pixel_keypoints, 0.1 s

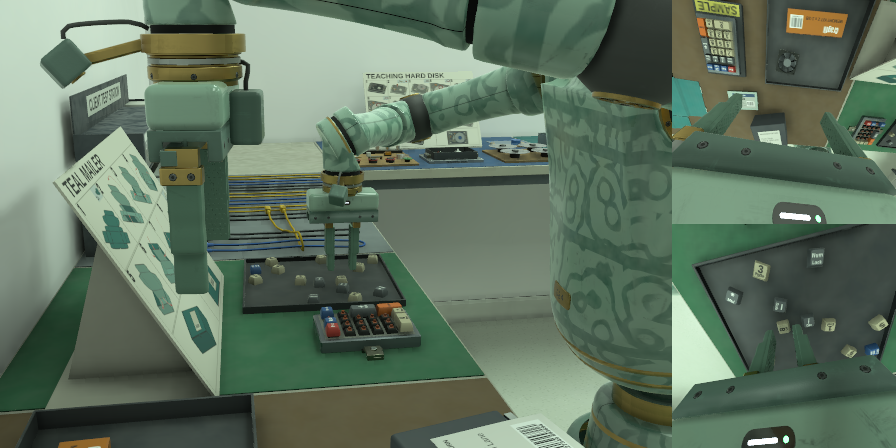R 10 63 1129, -1 96 27, -99 3 -14, 25. L -96 17 502, 0 96 27, -3 -27 96, 110. Base. Camera 408, 0 -96 -27

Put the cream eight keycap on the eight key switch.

R506454501518559501491560501 L360285500 B500500500
